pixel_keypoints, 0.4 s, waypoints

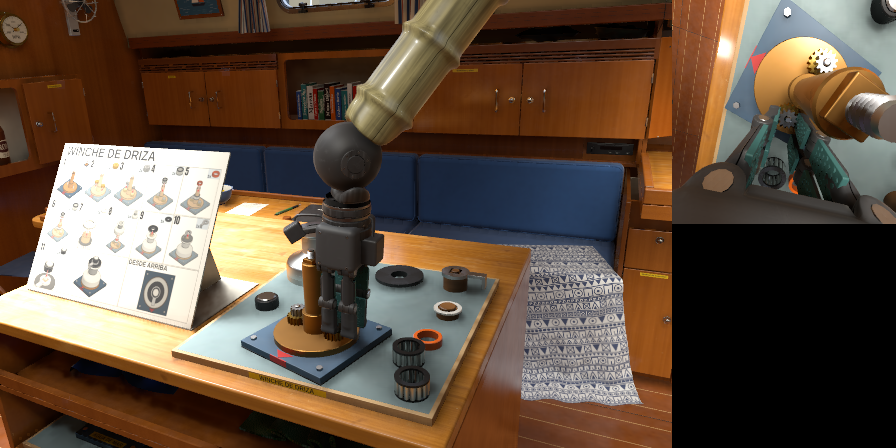R 12 132 767, -1 94 34, 42 -31 85, 22. Base. Camera 435, -5 -95 -32

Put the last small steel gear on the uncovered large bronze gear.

R509521501500652495515627506 B500500500
